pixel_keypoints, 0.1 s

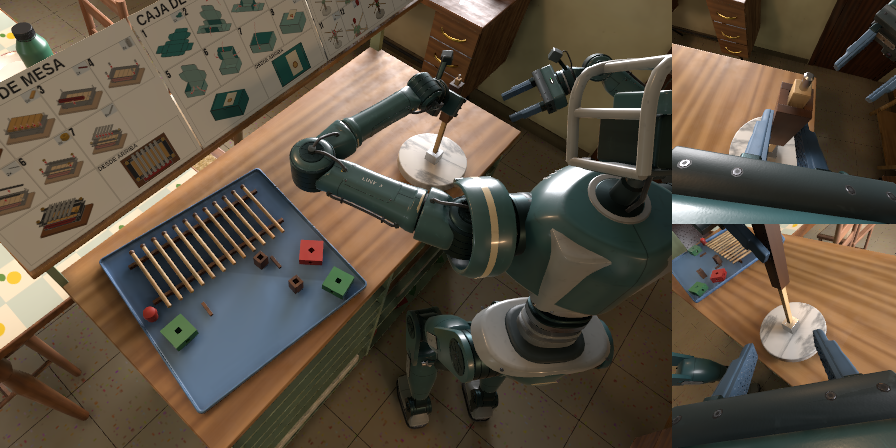R 448 -302 1246, -84 34 41, -8 -84 53, 67. L 287 -310 1214, 49 -13 86, 75 58 -33, 25. Base. Camera 1916, 4 -54 -84

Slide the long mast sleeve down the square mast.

R721291500 L594329534613337534606330527 B500500500
